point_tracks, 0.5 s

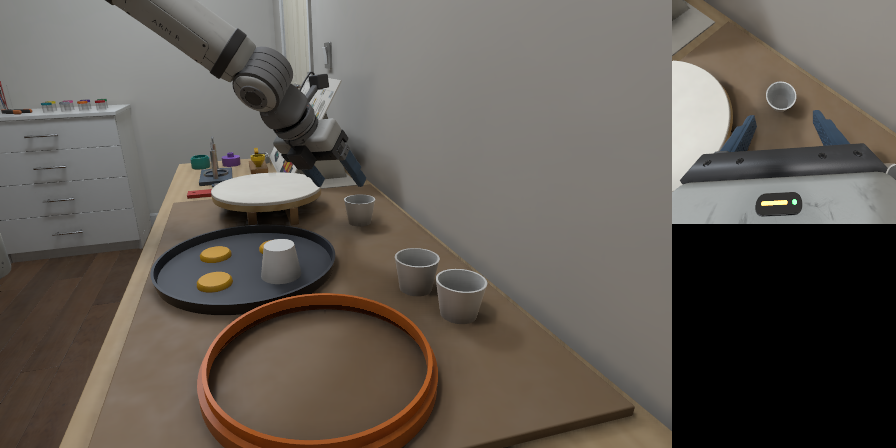R 4 -81 765, 48 56 67, 79 5 -61, 82. Camera 316, -3 -93 -36
0: (301.0, 130.0, 0.684)
1: (315.2, 177.9, 0.796)
2: (360.8, 177.2, 0.734)

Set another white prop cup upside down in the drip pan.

0: (304.0, 141.6, 0.695)
1: (321.7, 177.7, 0.815)
2: (362.3, 187.1, 0.747)
